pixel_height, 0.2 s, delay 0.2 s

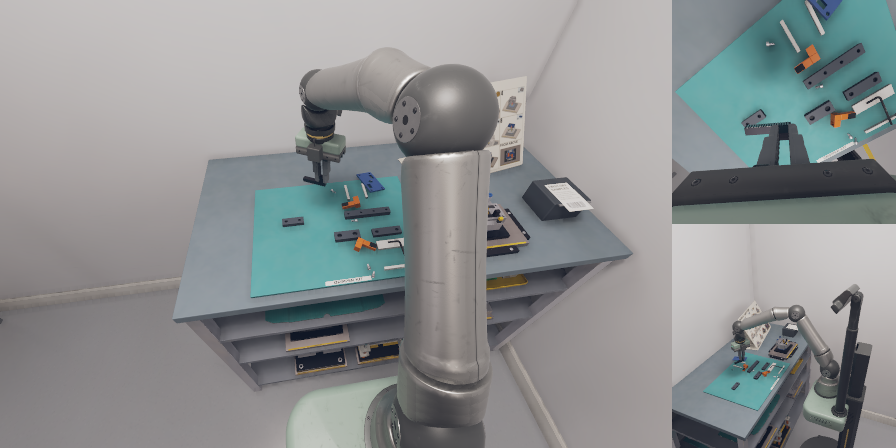R -37 480 586, 0 100 0, 94 0 -35, 11. Base. Head -9 49. Camera 661, 0 75 66, 100 0 0

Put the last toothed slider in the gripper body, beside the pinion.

R359174188500571500489 B500500500 E499500
